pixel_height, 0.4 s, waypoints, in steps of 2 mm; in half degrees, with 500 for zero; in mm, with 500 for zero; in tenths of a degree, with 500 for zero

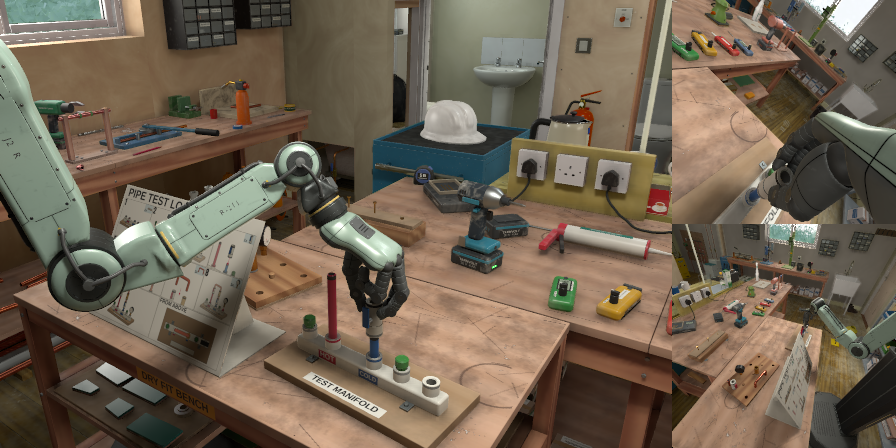R 56 485 861, 1 100 -1, 92 -1 -40, 18, tips 20 36 148, 31 73 150, 9 73 150, -13 52 68. Base. Camera 1516, -1 37 93, 100 2 0

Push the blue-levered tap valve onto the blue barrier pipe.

R374308511500500500485t503527490i497486495m499486494r500500500 B500500500
